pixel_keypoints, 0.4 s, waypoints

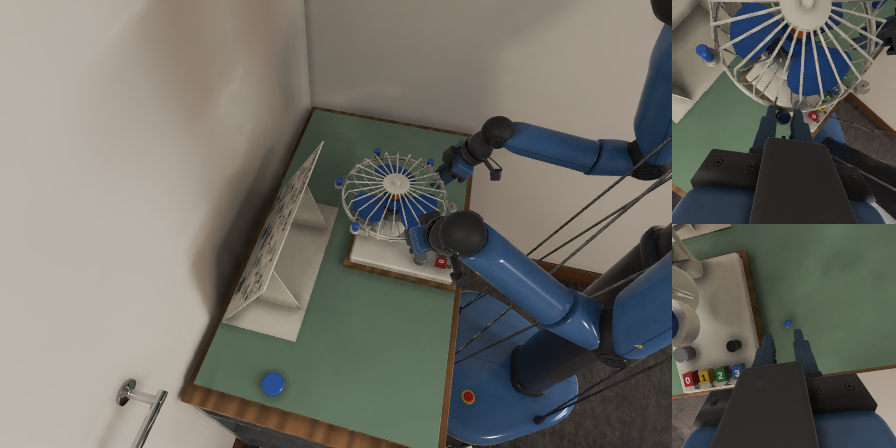R 281 -123 1139, -43 41 80, 26 -79 55, 28. L 176 29 889, -14 6 99, 96 -22 15, 23. Base. Camera 1806, 0 -57 -82

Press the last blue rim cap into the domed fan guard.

R617417546586455540588436539 L604505474592505478570513477 B500500500
